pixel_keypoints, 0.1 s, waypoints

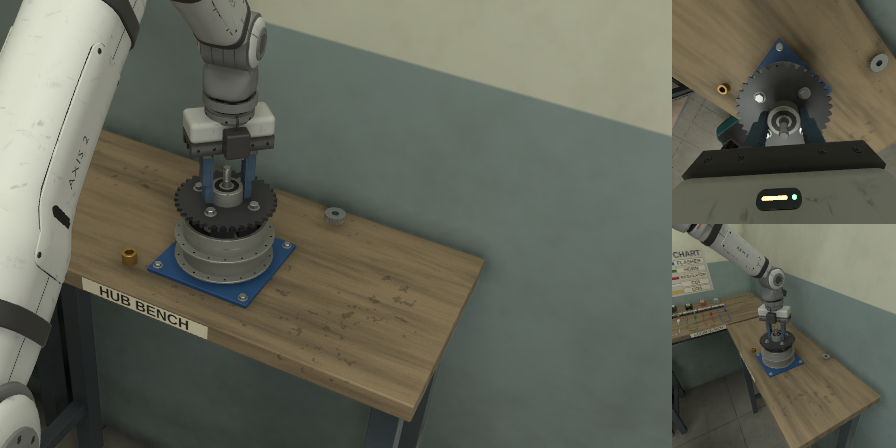R -149 -47 1127, -11 80 60, 92 -14 36, 43. Camera 1581, 11 -80 -59

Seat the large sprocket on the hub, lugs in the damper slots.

R393353511371470510409464507
